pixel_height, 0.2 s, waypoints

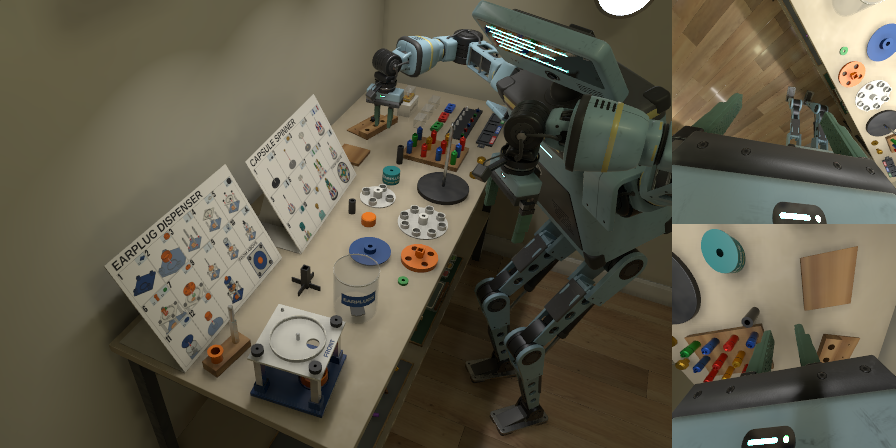R 162 911 1652, 0 100 0, -92 0 39, 30. L 337 692 873, 0 100 1, -24 -1 97, 110. Base. Camera 1048, 0 63 78, 100 -1 0

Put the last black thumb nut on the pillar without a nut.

R381117133500481499500 L503217356 B500500500
